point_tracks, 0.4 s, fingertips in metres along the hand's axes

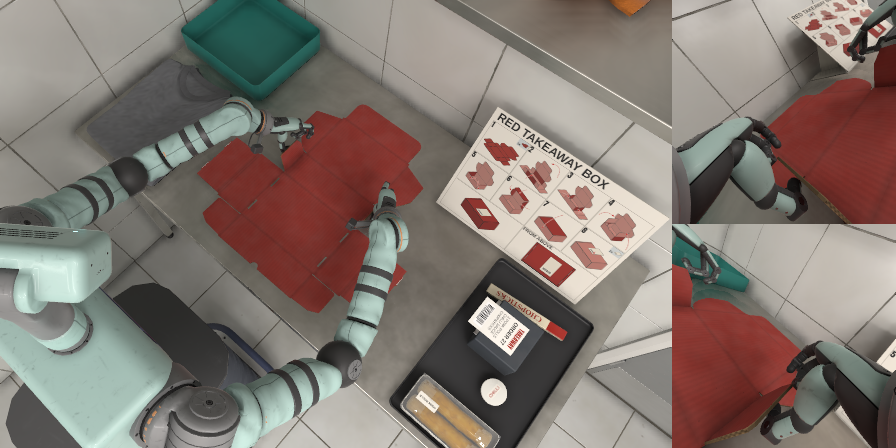R 103 -51 1254, -19 10 98, 36 -92 16, 28, tips 12 11 90, 13 67 91, 5 36 62. L -95 -211 1318, 31 50 81, -85 52 0, 29, tips 12 -11 91, 13 -68 91, 5 -37 63. Base. Camera 1185, 1 -40 -92
0: (389.9, 195.6, 1.136)
1: (372.5, 211.6, 1.250)
2: (379.2, 194.4, 1.258)
3 thumb: (0.012, 0.011, 0.090)
4 index: (0.013, 0.067, 0.091)
5 middle: (0.005, 0.036, 0.062)
10: (281.4, 112.9, 1.220)
11: (291.3, 148.3, 1.318)
12: (307.0, 138.7, 1.318)
13 thumb: (0.012, -0.011, 0.091)
14 index: (0.013, -0.068, 0.091)
15 middle: (0.005, -0.037, 0.063)
base: (0.000, 0.000, 0.000)

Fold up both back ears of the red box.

0: (367.4, 181.9, 1.151)
1: (358.8, 202.1, 1.265)
2: (363.7, 184.3, 1.274)
3 thumb: (0.013, 0.011, 0.090)
10: (298.5, 128.7, 1.204)
11: (303.9, 158.9, 1.311)
12: (320.5, 150.8, 1.309)
13 thumb: (0.013, -0.011, 0.091)
14 index: (0.013, -0.067, 0.091)
15 middle: (0.005, -0.036, 0.062)
